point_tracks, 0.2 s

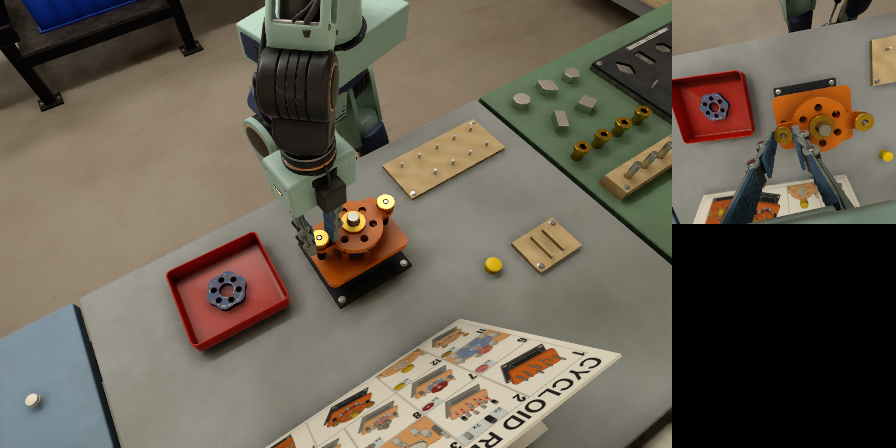R -24 18 639, 4 54 84, 80 -52 29, 28. Base. Camera 682, -4 -53 -85
0: (312.5, 186.0, 0.538)
1: (306.2, 243.0, 0.632)
2: (331.9, 226.3, 0.646)
base: (0.000, 0.000, 0.000)

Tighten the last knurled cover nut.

0: (312.5, 185.8, 0.538)
1: (313.6, 238.0, 0.636)
2: (324.7, 231.0, 0.642)
